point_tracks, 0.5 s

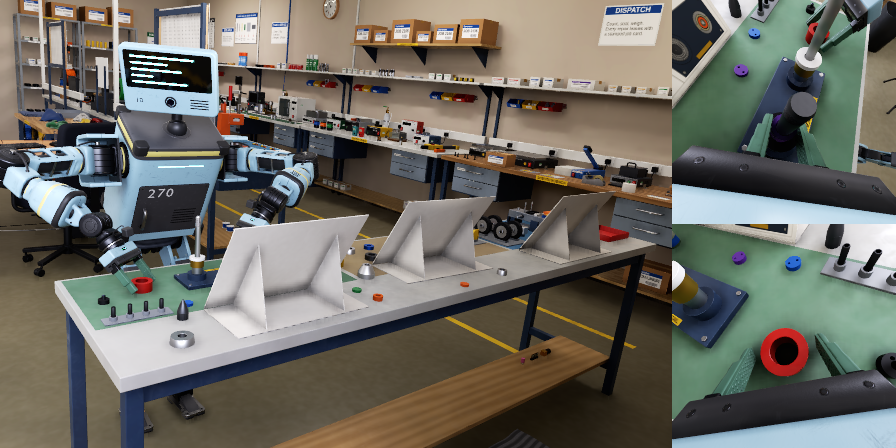R -548 168 1555, 60 80 5, -22 23 -95, 84. L -309 85 1713, -53 79 -32, -74 -23 64, 32. Base. Camera 1438, 9 -96 -25
0: (114.6, 248.6, 1.549)
1: (150.9, 276.4, 1.604)
2: (130.5, 288.5, 1.506)
10: (257.8, 219.8, 1.751)
11: (230.8, 248.0, 1.730)
12: (241.1, 252.4, 1.697)
base: (0.000, 0.000, 0.000)

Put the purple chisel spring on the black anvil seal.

0: (114.6, 248.4, 1.549)
1: (150.9, 276.2, 1.604)
2: (130.5, 288.3, 1.506)
10: (257.6, 221.2, 1.753)
11: (233.9, 250.9, 1.722)
12: (238.0, 252.6, 1.709)
